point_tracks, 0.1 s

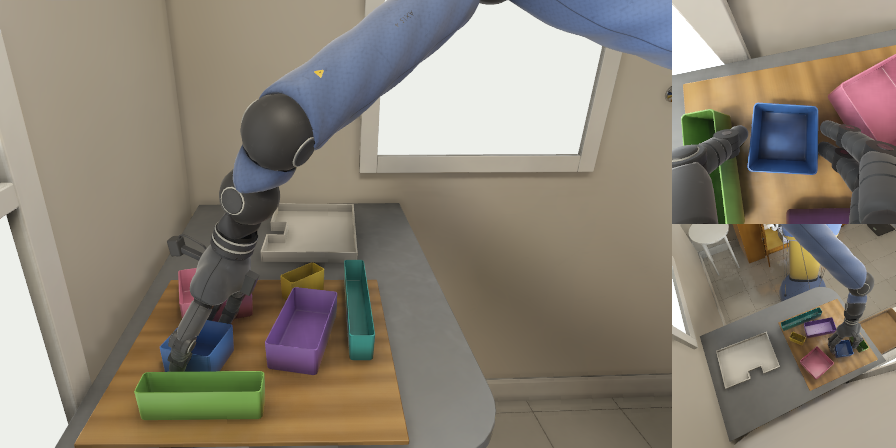R -210 175 716, -38 81 45, 24 -39 89, 94, tips 0 -59 177, 15 57 178, -15 57 178. Base. Camera 506, 1 -92 -40
0: (219.3, 278.0, 0.662)
1: (178.6, 360.7, 0.666)
2: (215.9, 315.9, 0.767)
3: (0.000, -0.059, 0.177)
4: (0.015, 0.057, 0.178)
5: (-0.015, 0.057, 0.178)
base: (0.000, 0.000, 0.000)

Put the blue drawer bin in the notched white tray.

0: (219.4, 277.9, 0.662)
1: (180.5, 358.3, 0.670)
2: (214.6, 317.5, 0.763)
3: (0.000, -0.054, 0.177)
4: (0.015, 0.052, 0.178)
5: (-0.015, 0.052, 0.178)
